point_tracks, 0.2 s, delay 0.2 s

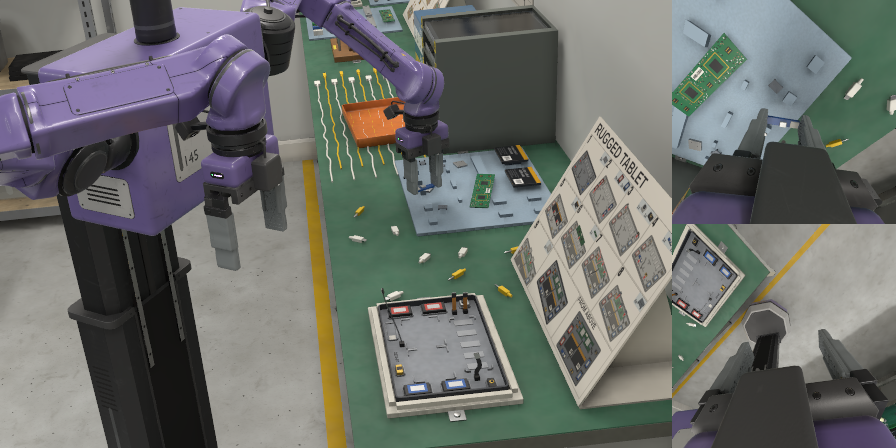R -102 18 1166, 8 88 46, -49 44 -75, 94. L 177 -81 1903, 9 88 46, -88 28 -37, 45. Base. Camera 882, -8 -88 -46
0: (238.7, 148.1, 1.110)
1: (276.5, 217.6, 1.209)
2: (224.6, 259.8, 1.123)
10: (420.6, 126.7, 1.848)
11: (409.3, 186.7, 1.891)
12: (437.0, 178.1, 1.915)
base: (0.000, 0.000, 0.000)

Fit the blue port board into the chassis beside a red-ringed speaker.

0: (238.9, 148.6, 1.110)
1: (276.7, 218.0, 1.208)
2: (224.9, 260.4, 1.123)
10: (424.3, 138.1, 1.728)
11: (416.3, 203.1, 1.766)
12: (437.4, 191.2, 1.802)
